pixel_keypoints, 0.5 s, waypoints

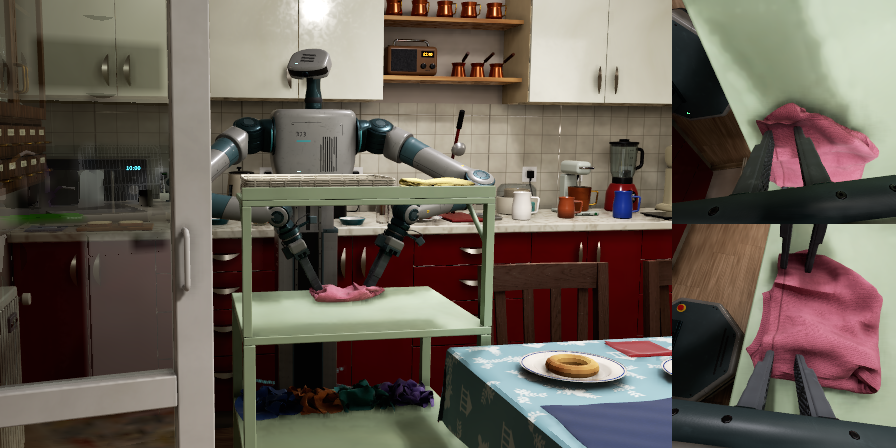R -59 196 2370, 44 88 20, 20 12 -97, 30. L 107 191 2405, -45 89 2, 20 12 -97, 30. Base. Camera 1301, 1 -99 -12

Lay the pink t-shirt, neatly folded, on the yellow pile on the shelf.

R463543500479590500482595500 L549540500534592500531588500 B500500500
